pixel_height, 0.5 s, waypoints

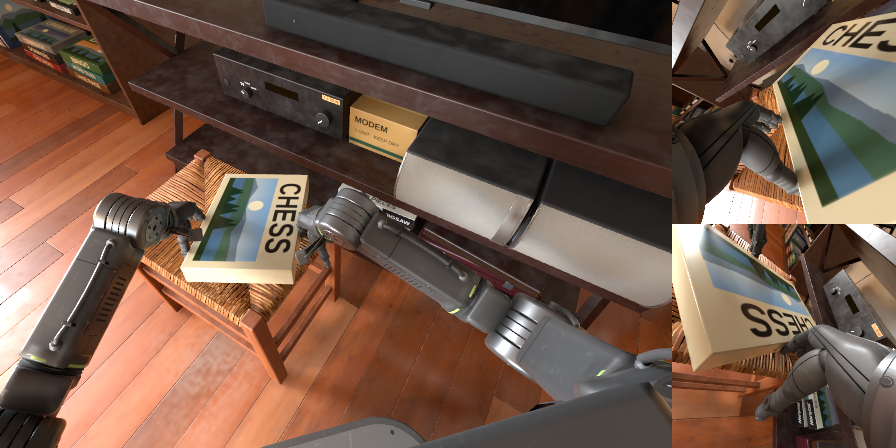R -44 569 382, 1 100 0, -54 0 84, 80, tips 13 -11 103, 17 75 107, 3 90 105, -11 90 102, -24 88 86. L -280 568 400, 0 100 0, 1 0 -100, 81, tips 11 12 103, 18 -88 105, 3 -90 105, -11 -90 102, -24 -88 86. Camera 916, 0 80 60, 100 0 0

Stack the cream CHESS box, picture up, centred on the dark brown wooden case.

R322274349500499501501t500500500i515517495m500500500 L211239349501535500500t511495501i508495498m500500500
